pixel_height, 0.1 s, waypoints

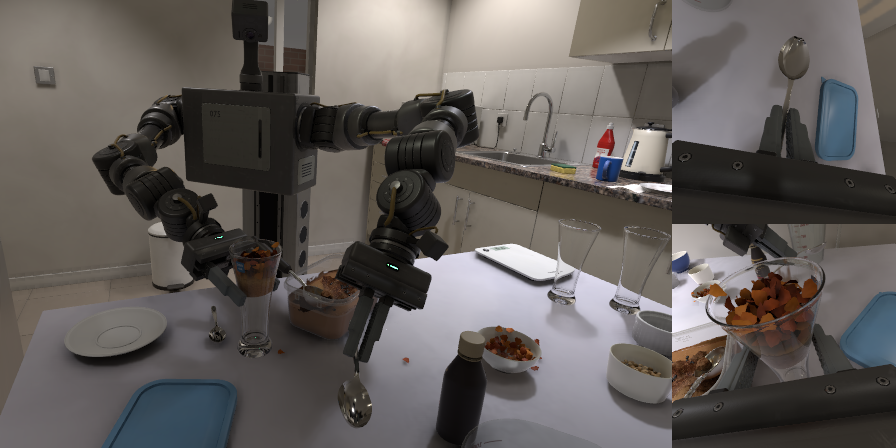R -109 292 577, 74 38 -56, -60 0 -80, 60. L 44 289 425, -32 75 -58, -93 -38 1, 7. Camera 404, 2 29 96, 100 -6 0

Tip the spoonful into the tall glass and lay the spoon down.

R255288112500500500490 L354364097494504483493
